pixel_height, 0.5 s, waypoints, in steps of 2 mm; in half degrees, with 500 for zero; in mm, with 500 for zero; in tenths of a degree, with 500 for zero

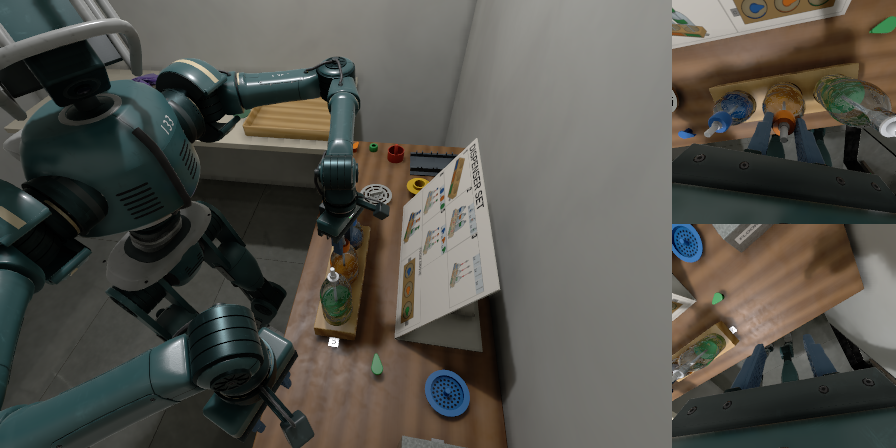R -119 519 124, 0 100 1, -50 1 -87, 52. L -17 616 474, 0 100 0, -54 0 -84, 30. Base. Camera 1624, -4 76 65, 100 5 0

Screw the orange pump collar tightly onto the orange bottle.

R270400552 L342240506500477499495 B500500500
